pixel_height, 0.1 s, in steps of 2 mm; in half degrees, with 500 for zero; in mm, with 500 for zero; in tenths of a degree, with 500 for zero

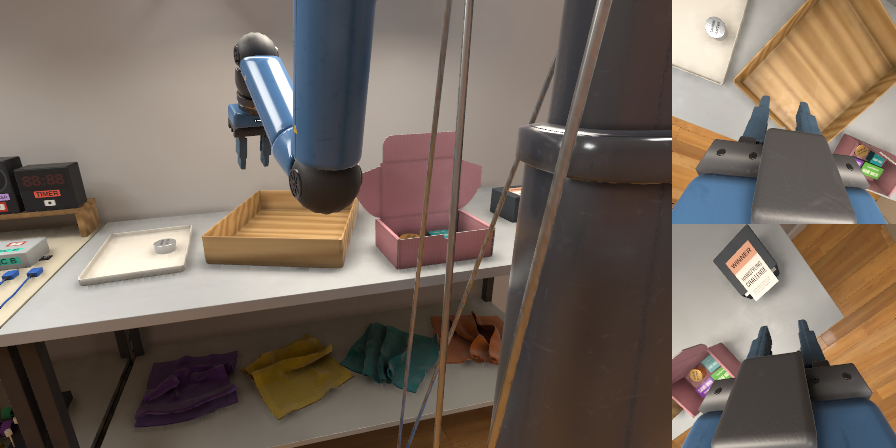R 552 156 911, 11 91 39, 96 0 -28, 40. L -185 151 852, -19 91 36, 88 0 47, 40. Base. Camera 1121, -1 34 94, 100 3 0

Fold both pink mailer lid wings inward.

R577146482 L252159485 B470468536
